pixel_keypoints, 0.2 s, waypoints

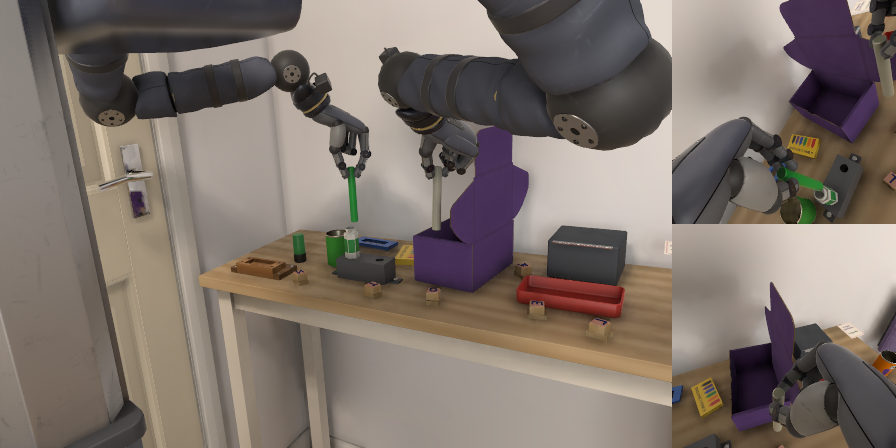R 173 -89 870, -9 67 74, 96 -14 24, 3, tips 15 34 124, 16 60 125, 7 45 63, -10 42 56, -22 42 51. L 31 -104 1010, 7 96 26, -90 18 -41, 7, tips 16 -34 124, 24 -54 125, 6 -57 125, -9 -41 59, -22 -41 52. Base. Camera 389, -7 -96 -26

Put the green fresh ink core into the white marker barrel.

R619333500596421501606419499t501507498i501493498m500500500r500500500l500500500 L506333508505426509514423507t501493498i499503499m500505498r499499498l500499499 B500500500
